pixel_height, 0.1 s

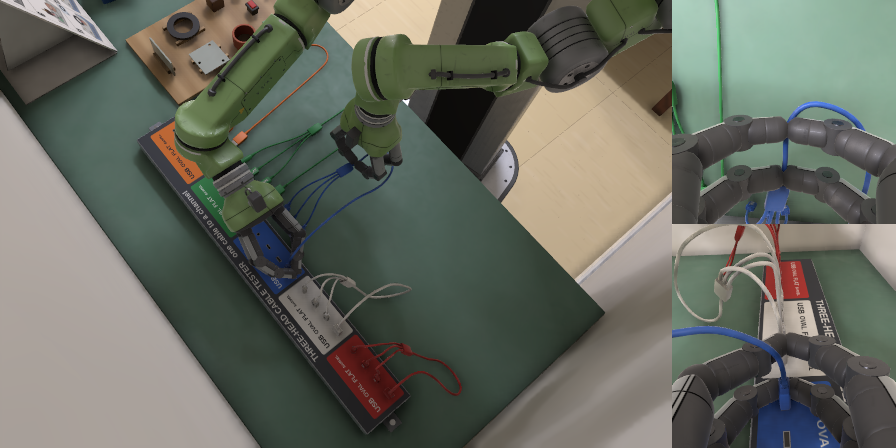R -14 915 276, 55 42 -72, -79 0 -61, 0, tips 19 -3 144, 18 6 145, -18 8 146, -18 -8 145. L 102 892 461, 0 100 0, 69 0 -72, 0, tips 18 8 131, 18 -5 132, -18 -7 132, -18 7 132. Base. Camera 980, 6 93 36, 100 -6 0

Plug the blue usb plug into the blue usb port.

R291268054501500500500t500538467i500449445m500446443r500554444 L362158087500500500500t500493496i500511493m500511493r500489493 B500500500
